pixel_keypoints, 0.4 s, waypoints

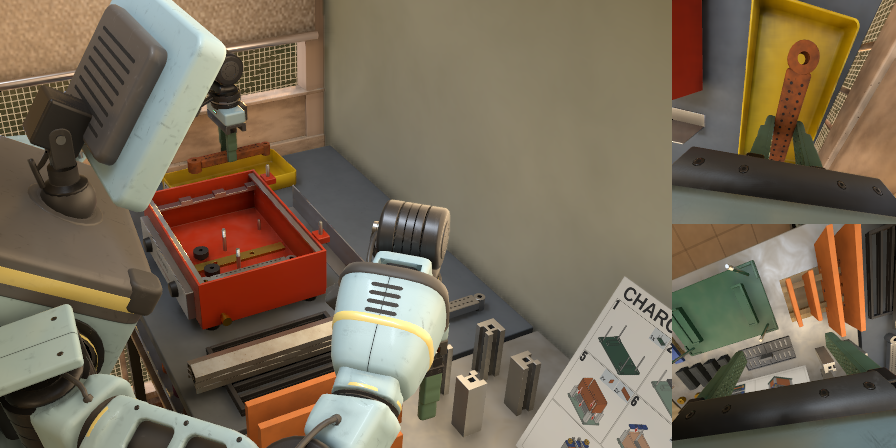R 85 188 1029, 0 85 53, -37 -49 79, 110. L -242 -160 1885, 0 85 53, -49 -46 74, 26. Base. Camera 943, 0 -85 -53

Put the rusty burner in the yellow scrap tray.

R572609500 L389328503392398498395403508 B500500500
